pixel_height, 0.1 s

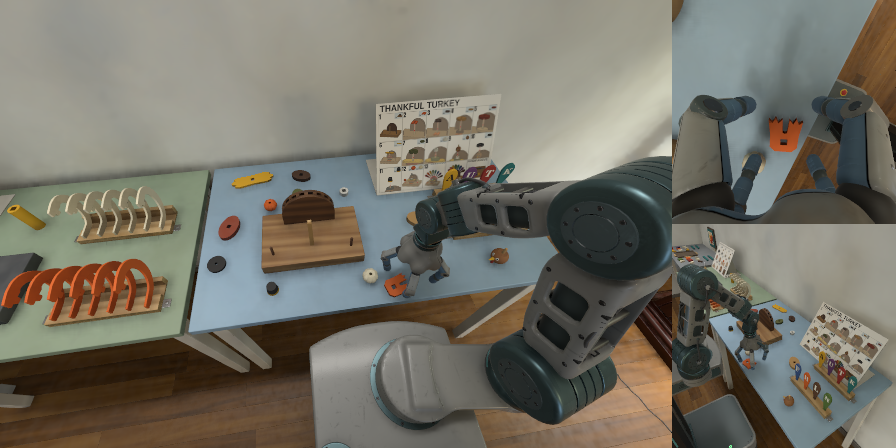R 202 682 331, 0 100 0, -29 0 -96, 103, tips 0 -61 157, 61 0 157, 0 61 157, -61 0 157. Base. Head -7 54. Camera 742, 0 81 59, 100 0 0

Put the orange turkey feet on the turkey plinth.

R409272057500502500498t500501500i498500500m500498500r502500500
